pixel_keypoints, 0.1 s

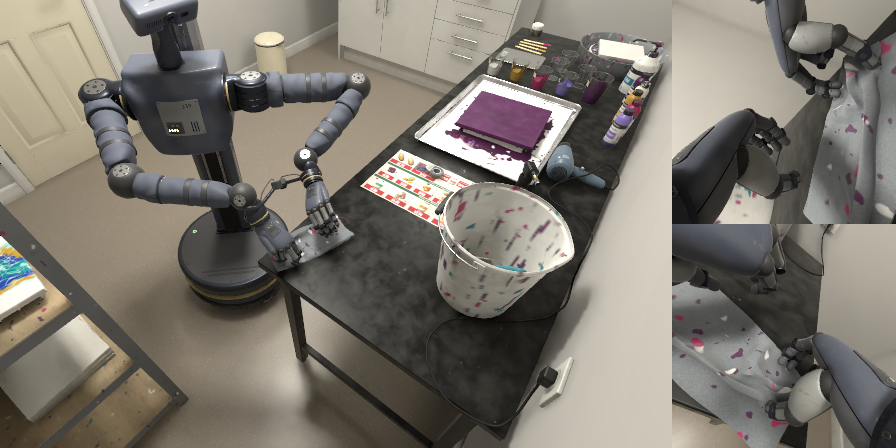R -144 89 1096, 8 63 77, 75 47 -46, 50, tips 15 14 124, 24 79 125, 7 79 125, -10 40 66, -21 39 60. L -22 14 1094, 51 80 30, 17 -44 88, 36, tips 15 -21 124, 21 -72 125, 4 -72 125, -12 -73 122, -27 -75 109. Camera 898, 0 -66 -75

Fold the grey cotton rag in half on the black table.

R443510496443536500461556497t500500500i500500500m500500500r500500500l500500499 L470455500t500500500i500499500r500500500l500500500
